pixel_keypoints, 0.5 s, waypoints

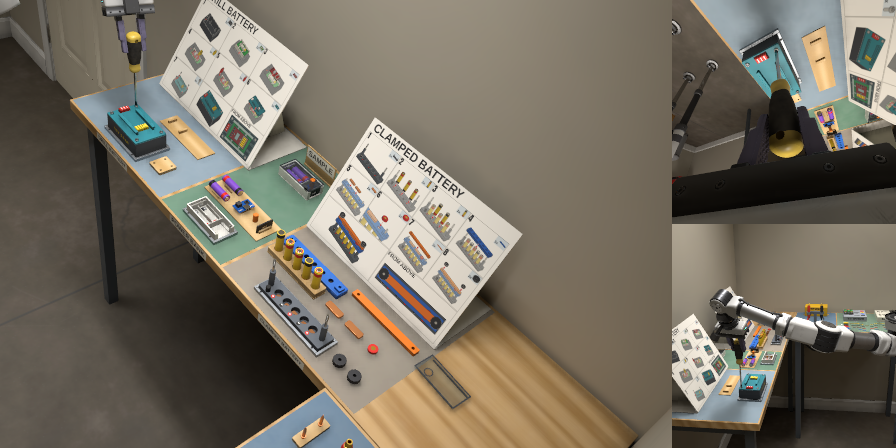R -480 -421 1603, 4 93 37, 87 -22 45, 32. Base. Camera 1111, 17 -70 -69

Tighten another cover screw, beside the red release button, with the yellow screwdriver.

R300158505294236507303237495 B500500500
